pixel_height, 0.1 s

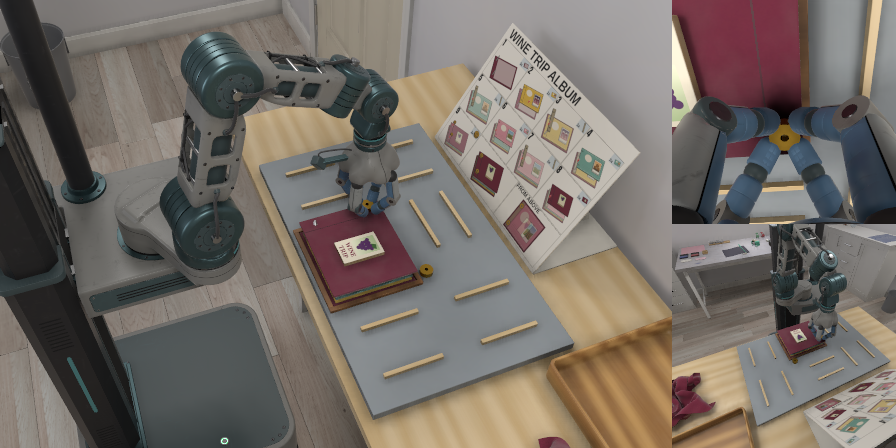R 56 1038 988, 0 100 0, 48 0 88, 17, tips 0 -18 157, 19 0 157, 0 18 157, -18 0 157. Base. Camera 1111, 0 74 67, 100 0 0

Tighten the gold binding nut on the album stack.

R366202074500558500486t500517491i475500485m500475485r525500484 B500500500
